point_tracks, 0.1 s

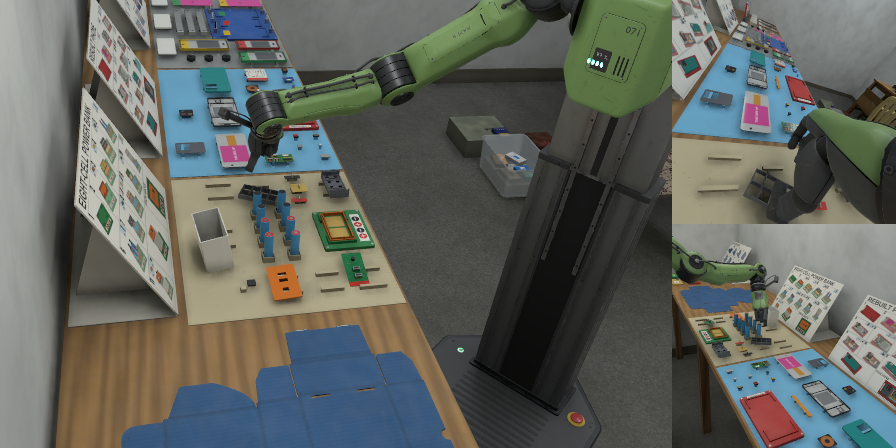R -183 -139 1560, -27 75 61, 20 -58 79, 32, tips 16 15 108, 16 79 109, 7 44 74, -10 41 66. Base. Camera 922, 10 -80 -59
0: (264.7, 116.4, 1.487)
1: (250.3, 167.2, 1.540)
2: (256.9, 155.5, 1.581)
3: (0.016, 0.015, 0.108)
4: (0.016, 0.079, 0.109)
5: (0.007, 0.044, 0.074)
6: (-0.010, 0.041, 0.066)
base: (0.000, 0.000, 0.000)

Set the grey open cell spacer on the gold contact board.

0: (264.4, 125.3, 1.499)
1: (250.2, 175.4, 1.552)
2: (256.8, 163.5, 1.593)
6: (-0.010, 0.040, 0.066)
